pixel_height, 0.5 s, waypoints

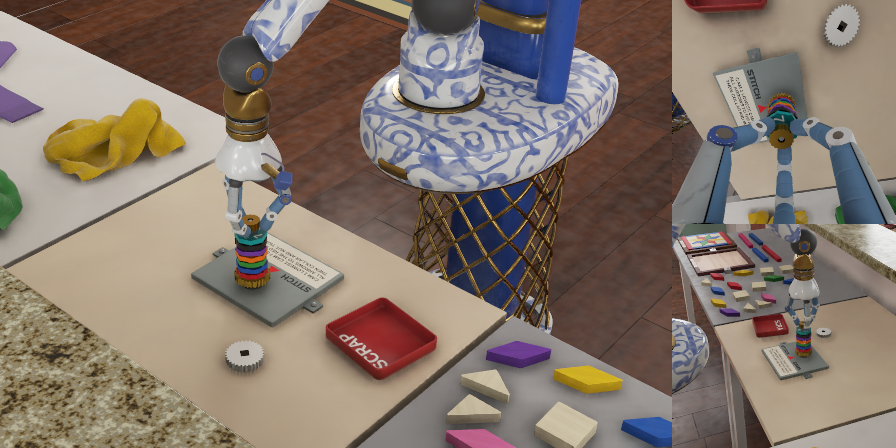R -111 852 1249, 0 100 -1, -99 -1 -11, 25, tips 0 -21 147, 14 9 146, -21 13 147. Base. Camera 980, 1 56 83, 100 -2 0

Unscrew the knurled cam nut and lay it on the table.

R249222127500499500480t500525484i472485478m535479474 B500500500
